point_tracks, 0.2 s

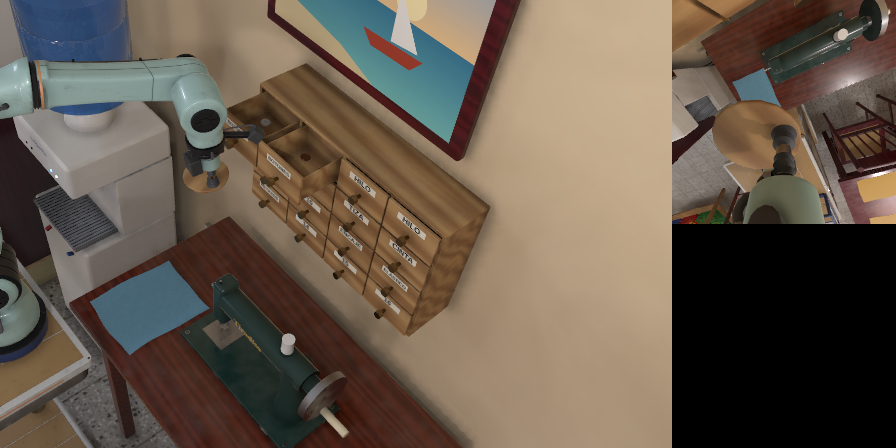R -233 -77 1315, -3 61 80, 52 69 -50, 0. Camera 1567, 13 -66 -74
0: (204.4, 137.6, 1.219)
1: (209.8, 178.7, 1.320)
2: (214.4, 185.7, 1.310)

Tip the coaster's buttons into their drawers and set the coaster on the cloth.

0: (198.8, 150.9, 1.261)
1: (198.4, 192.4, 1.356)
2: (203.5, 198.9, 1.347)
